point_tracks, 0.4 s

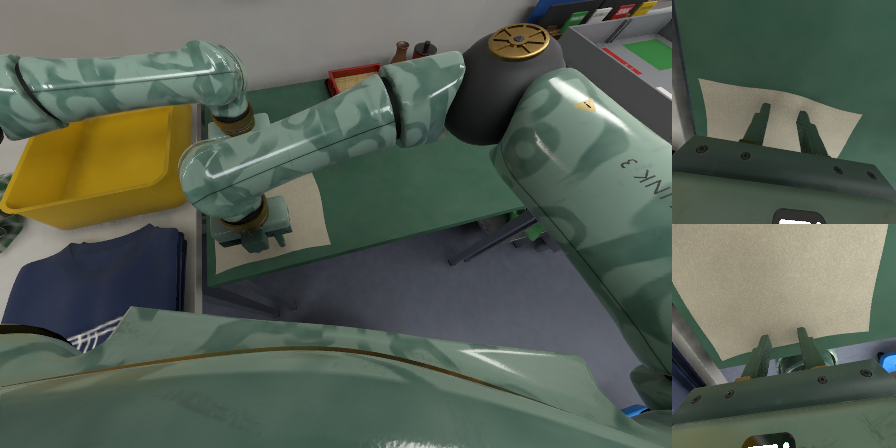R -132 38 441, -1 43 90, 97 -22 12, 37. L -181 -130 522, 0 44 90, 96 -24 12, 38. Base. Head 6 64. Camera 439, 0 -44 -90
0: (246.9, 213.6, 0.333)
1: (253.3, 245.7, 0.438)
2: (282.6, 238.8, 0.444)
10: (237.3, 124.0, 0.415)
11: (269.9, 164.6, 0.525)
12: (244.9, 170.0, 0.518)
base: (0.000, 0.000, 0.000)
head: (0.098, 1.120)

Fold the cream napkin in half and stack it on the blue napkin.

0: (248.4, 214.0, 0.335)
1: (254.3, 245.8, 0.439)
2: (283.4, 239.0, 0.446)
10: (238.1, 124.2, 0.416)
11: (270.3, 164.7, 0.527)
12: (245.5, 170.0, 0.520)
head: (0.099, 1.118)
